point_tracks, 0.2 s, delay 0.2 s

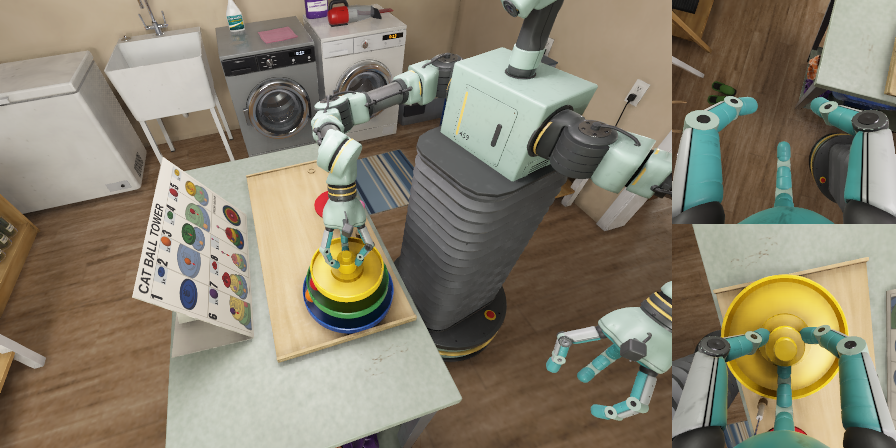R 25 78 748, 8 90 43, -89 -13 43, 39, tips 0 -26 146, 25 14 146, -23 14 145. L 392 254 527, -44 79 43, -81 -55 17, 69, tips 0 43 146, 37 -21 146, -37 -21 146. Camera 759, -5 -67 -74
0: (342.5, 208.8, 0.696)
1: (357.9, 259.5, 0.735)
2: (334.6, 254.9, 0.761)
3: (0.000, -0.026, 0.146)
4: (0.025, 0.014, 0.146)
5: (-0.023, 0.014, 0.145)
10: (642.6, 333.3, 0.475)
11: (553.4, 363.7, 0.535)
12: (605.7, 399.1, 0.519)
13: (0.000, 0.043, 0.146)
14: (0.037, -0.021, 0.146)
15: (-0.037, -0.021, 0.146)

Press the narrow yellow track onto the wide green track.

0: (342.6, 208.9, 0.697)
1: (358.5, 259.7, 0.735)
2: (333.9, 254.9, 0.762)
3: (0.000, -0.029, 0.146)
4: (0.026, 0.016, 0.146)
5: (-0.025, 0.015, 0.146)
10: (642.3, 333.4, 0.475)
11: (553.1, 363.8, 0.535)
12: (605.5, 399.2, 0.519)
15: (-0.037, -0.022, 0.146)
